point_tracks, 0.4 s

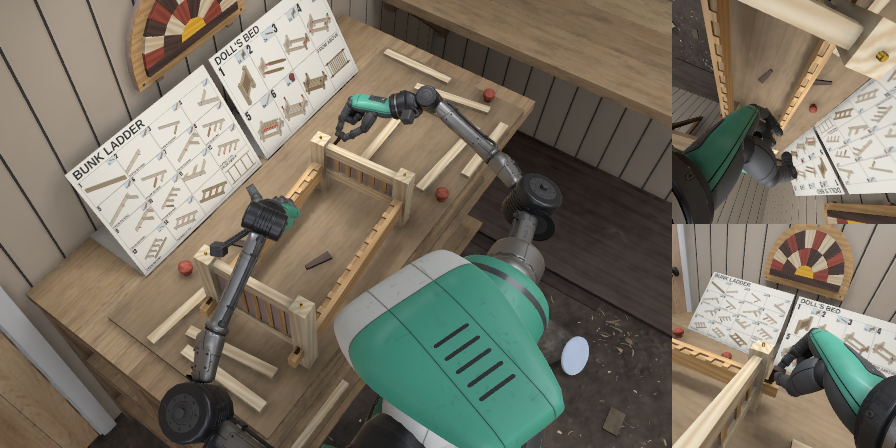R 15 -215 1557, -57 63 53, -78 -62 -9, 0, tips 15 36 124, 16 54 126, 7 45 63, -10 43 56, -22 42 51. L -152 -52 1322, -33 -60 73, -43 -59 -68, 16, tips 17 -25 106, 17 -69 108, 7 -44 74, -10 -40 66, -21 -39 60. Base. Camera 1320, 0 -58 -82
0: (371.5, 95.4, 1.494)
1: (344.6, 135.2, 1.558)
2: (338.0, 129.8, 1.556)
3: (0.015, 0.036, 0.124)
4: (0.016, 0.054, 0.126)
5: (0.007, 0.045, 0.063)
6: (-0.010, 0.043, 0.056)
7: (-0.022, 0.042, 0.051)
10: (275.2, 233.6, 1.235)
11: (255.0, 191.4, 1.310)
12: (264.1, 202.4, 1.335)
13: (0.017, -0.025, 0.106)
14: (0.017, -0.069, 0.108)
15: (0.007, -0.044, 0.074)
16: (-0.010, -0.040, 0.066)
17: (-0.021, -0.039, 0.060)
base: (0.000, 0.000, 0.000)

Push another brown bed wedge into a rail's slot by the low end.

0: (368.8, 97.8, 1.498)
1: (342.5, 137.3, 1.564)
2: (336.0, 132.0, 1.563)
3: (0.017, 0.049, 0.120)
4: (0.018, 0.040, 0.121)
5: (0.007, 0.044, 0.063)
6: (-0.011, 0.043, 0.055)
7: (-0.021, 0.041, 0.051)
10: (275.3, 233.6, 1.235)
11: (255.1, 191.5, 1.310)
12: (264.1, 202.4, 1.334)
13: (0.017, -0.025, 0.107)
15: (0.007, -0.044, 0.075)
16: (-0.010, -0.041, 0.065)
